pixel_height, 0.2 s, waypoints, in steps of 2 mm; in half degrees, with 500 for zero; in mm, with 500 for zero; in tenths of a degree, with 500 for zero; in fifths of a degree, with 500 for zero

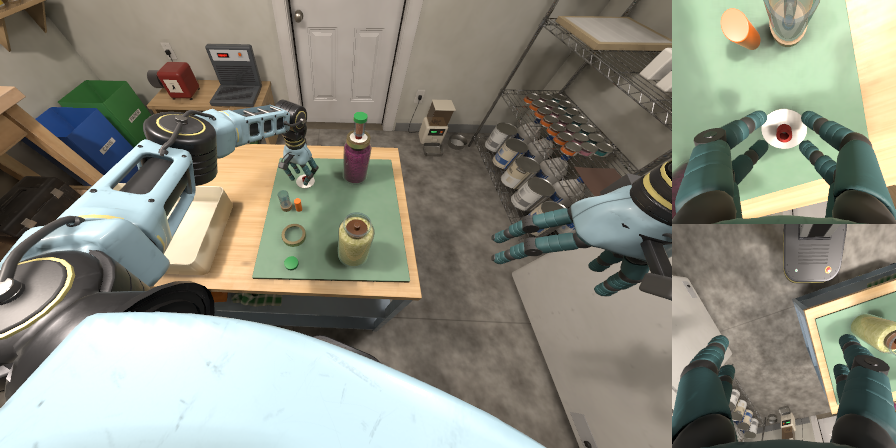R 309 301 128, 0 100 0, -94 0 35, 112, tips 19 -66 131, 19 66 131, -19 66 131, -19 -66 131. L -120 567 558, 0 100 0, -91 0 42, 35, tips 19 26 131, 19 -26 131, -19 -26 131, -19 25 131. Base. Head 21 57. Camera 1431, 0 84 54, 100 0 0

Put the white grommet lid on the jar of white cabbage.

R550260565 L301180421500500500501t500500500i500499500m500499500r500501500 B500500500
